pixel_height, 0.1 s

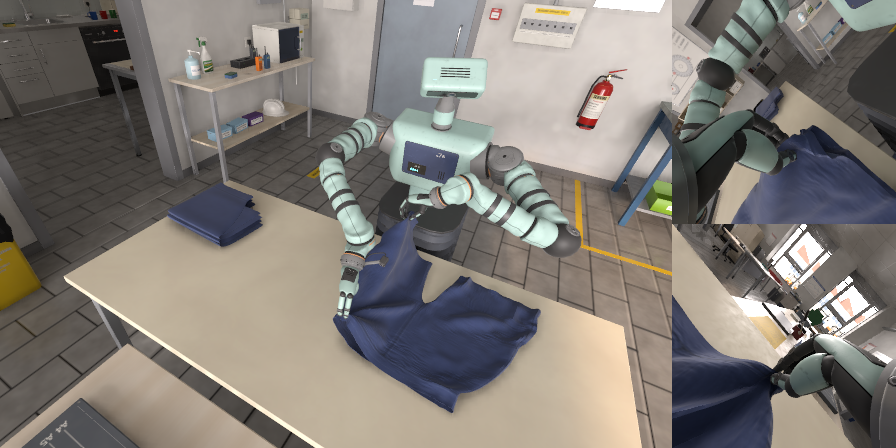R 59 707 569, -10 95 -30, -30 -32 -90, 0, tips 15 37 103, 18 48 105, 4 44 103. L 264 619 879, -16 98 8, 86 18 -47, 0, tips 14 -36 102, 18 -49 105, 3 -47 104. Base. Camera 811, 3 60 80, 100 -5 0

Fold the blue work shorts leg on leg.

R346312106499500500500t503531481i498476486m500491495 L416216203501499502500t504470481i498524488m501511495
